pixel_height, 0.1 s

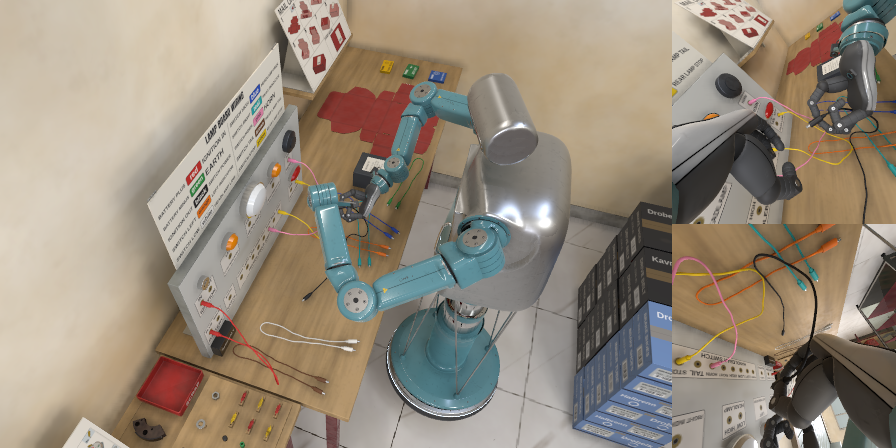R 10 1127 1003, -98 -5 -18, 10 70 -70, 1, tips 18 34 106, 19 56 109, 7 45 63. L -41 1092 944, 0 100 0, 25 0 -97, 12, tips 17 -28 106, 17 -66 107, 6 -44 74. Base. Camera 1329, 0 77 64, 100 0 0

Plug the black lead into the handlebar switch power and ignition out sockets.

R330208201501499495499t501511494i503485490m500500500 L312234212500487500499t500500500i501499500m500500500 B500500500
